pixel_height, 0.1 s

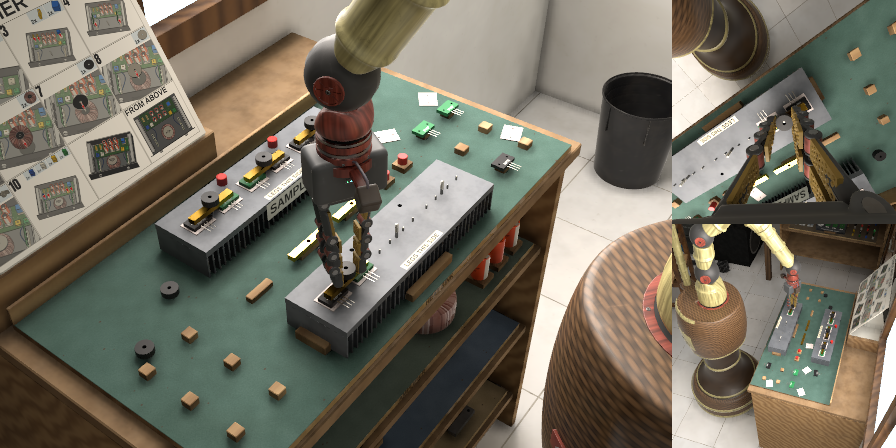R -1 784 803, 1 100 -1, -93 0 -36, 23. Base. Camera 890, -1 67 74, 100 2 0

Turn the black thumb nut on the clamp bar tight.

R345261105501558500477
